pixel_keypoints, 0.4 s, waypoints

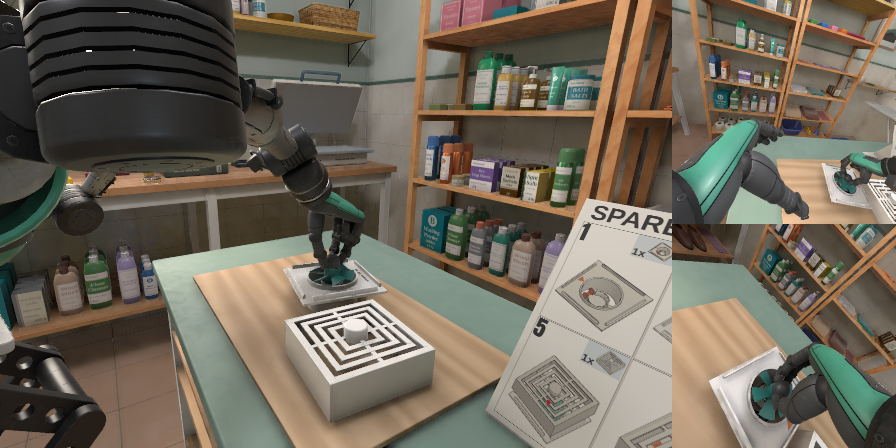R -8 60 660, -1 96 29, 68 -21 71, 15, tips 15 28 123, 24 57 125, 7 61 124, -10 43 56, -22 42 51. L -238 -199 802, 57 76 -32, -73 29 -62, 96, tips 15 12 123, 21 -106 124, 4 -106 125, -13 -107 122, -28 -104 102. Camera 338, 1 -96 -28

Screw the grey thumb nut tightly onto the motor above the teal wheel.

R496457503490557517501555488t503524492i498490496m499490496r500499500l500500500 L364307502364366502413355502
